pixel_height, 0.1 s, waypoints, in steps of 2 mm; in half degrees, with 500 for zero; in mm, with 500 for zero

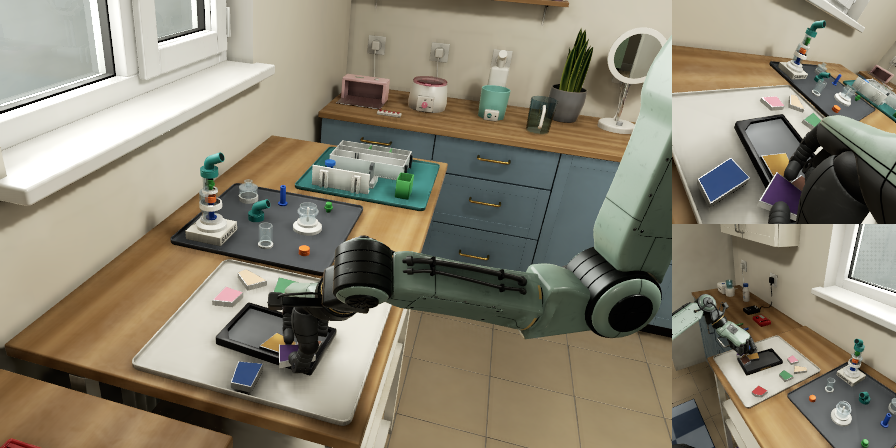R -31 590 680, -17 98 -5, -24 0 97, 17, tips 22 31 129, 23 80 131, 8 54 76, -14 50 68. Camera 1450, 3 46 89, 100 -6 0

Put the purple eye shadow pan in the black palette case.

R291339430500462501485t501507497i502492496m500500500r500501499
